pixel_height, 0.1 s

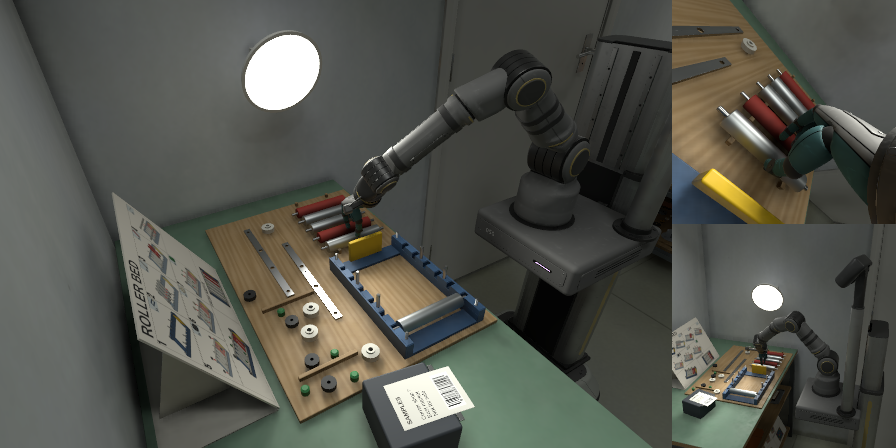R 21 592 863, 2 100 -3, -47 3 88, 21, tips 13 16 104, 13 62 105, 6 37 62. Base. Camera 647, -2 55 83, 100 4 0

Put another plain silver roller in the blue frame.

R352232041500500500497t500503500i500497500m499499500 B500500500
